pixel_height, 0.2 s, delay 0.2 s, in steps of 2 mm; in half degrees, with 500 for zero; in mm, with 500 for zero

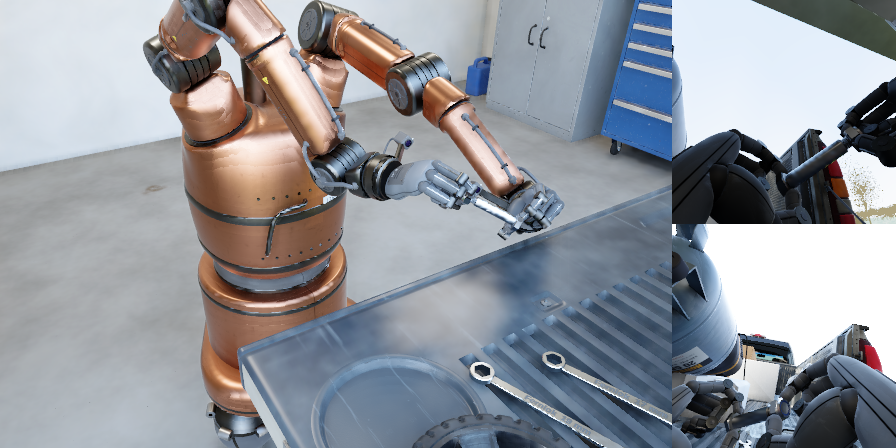R 176 347 624, 87 39 -32, 5 -71 -71, 8, tips 14 24 91, 15 52 92, 5 36 62, -8 34 55. L 228 372 601, -59 10 -80, -37 85 38, 7, tips 14 -25 90, 15 -52 91, 5 -38 52, -8 -36 47. Camera 1326, 0 52 85, 100 1 0

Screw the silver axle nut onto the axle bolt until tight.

R473200490500500500492t501506497i501493497m500500497r500500498 L514225477500500500493t503492498i501507496m500500500r500500500
